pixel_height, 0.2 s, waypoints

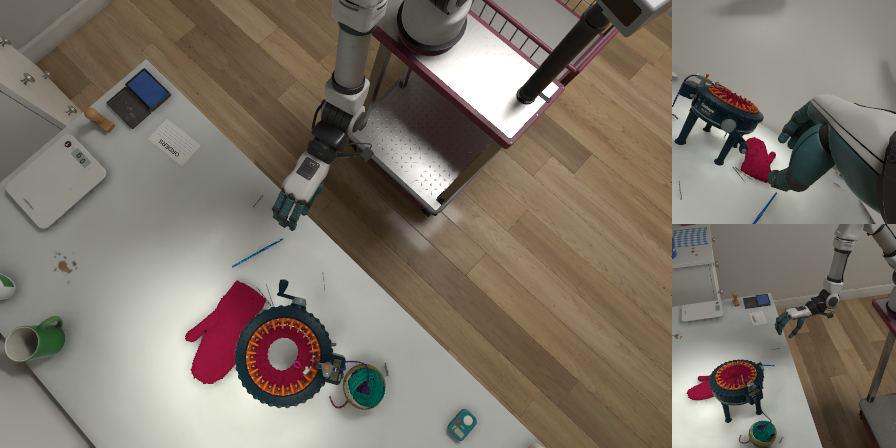R -83 857 181, -26 81 -53, -48 -59 -65, 40, tips 14 19 124, 21 74 126, 4 74 125, -12 75 122. Camera 1047, 0 98 19, 100 0 0

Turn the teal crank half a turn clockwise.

R294233153485499508500t500500500i500500500m500500500r500500500
